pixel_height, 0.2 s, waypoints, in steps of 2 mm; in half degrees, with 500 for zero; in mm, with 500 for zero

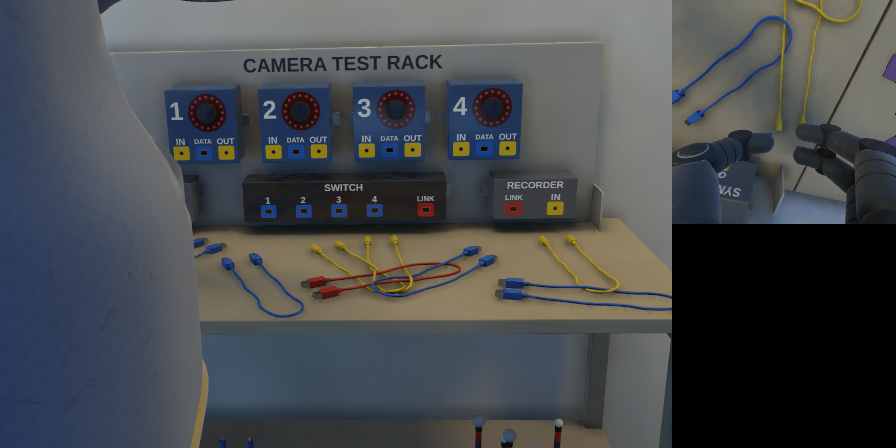R -454 380 1379, -7 99 8, -97 -5 -22, 23, tips 0 -23 158, 15 22 160, -15 22 160. Camera 1294, -1 30 95, 100 3 0

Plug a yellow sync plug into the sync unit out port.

R094221432501499501501t500500500i500500500m500500500
